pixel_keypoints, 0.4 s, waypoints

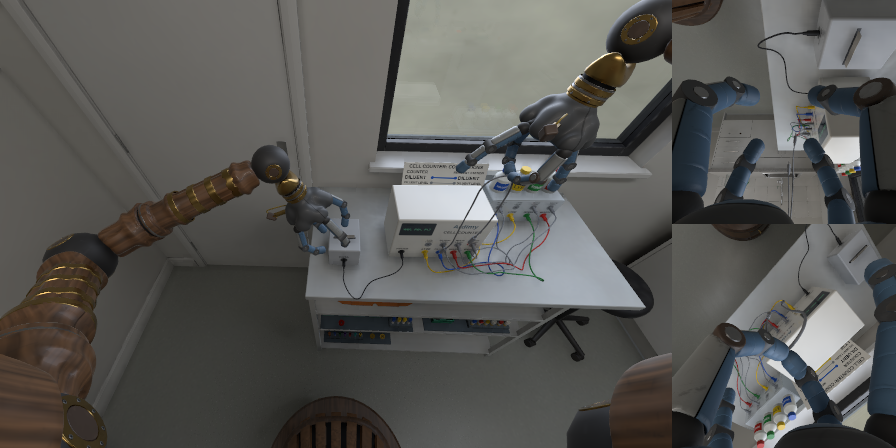R 390 -106 604, -21 62 76, 3 -77 64, 0, tips 0 -7 164, 116 0 177, 0 10 164, -116 0 177. L -10 32 776, 46 57 67, -60 -35 72, 80, tips 0 50 179, 50 0 179, 0 -50 179, -49 0 179. Base. Head 0 50. Camera 1754, 0 -64 -77

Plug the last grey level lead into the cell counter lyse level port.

R718359501676434497671423504t500506495i500500500m500491493r500500500 L476477499487505503509527495t500500500i500500500m500500500r500500500 B496429500
